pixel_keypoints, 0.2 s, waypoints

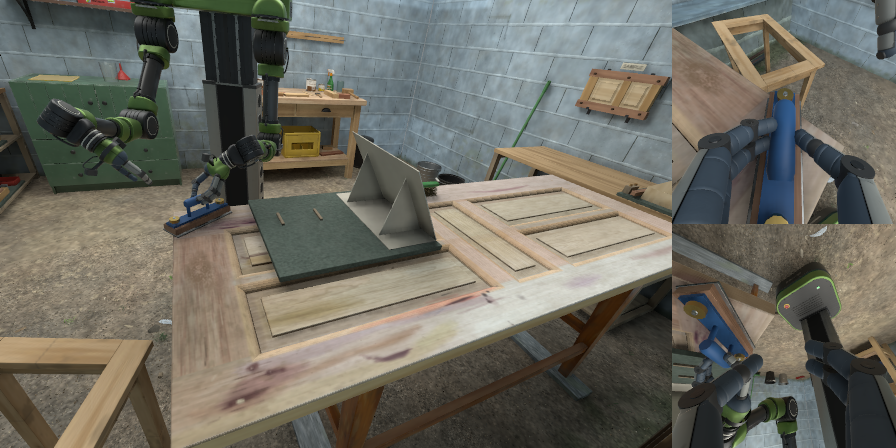R -614 -146 973, 22 48 85, -85 -34 40, 46, tips 0 -32 145, 12 31 147, -12 31 147. L -454 -89 1019, -46 85 -26, -85 -34 41, 19, tips 0 19 145, 12 -16 145, -12 -19 147. Base. Camera 1373, 10 -86 -51

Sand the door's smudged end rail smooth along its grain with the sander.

R274391500t500500500i500500500m500499499 L383415500361457497365460503t500474486i500517492m500523490 B500500500
